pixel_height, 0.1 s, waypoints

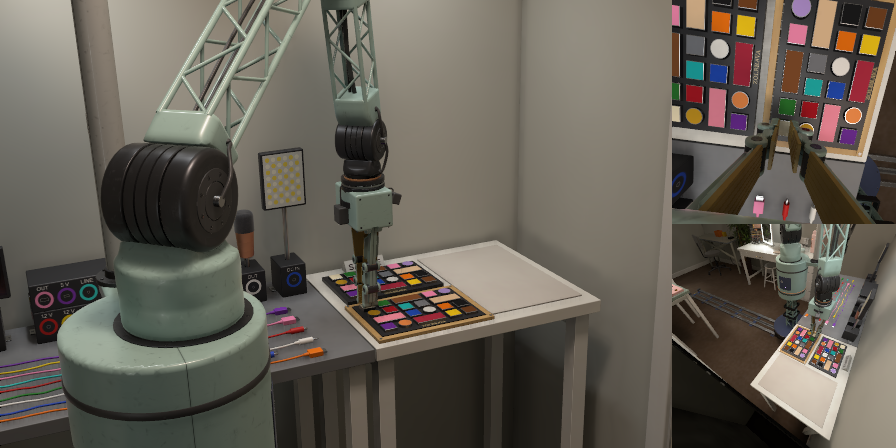R 33 752 1762, 0 100 0, 36 0 -93, 17. Base. Camera 795, -1 32 95, 100 4 0

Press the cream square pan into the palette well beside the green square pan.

R366293043500500501499 B500500500
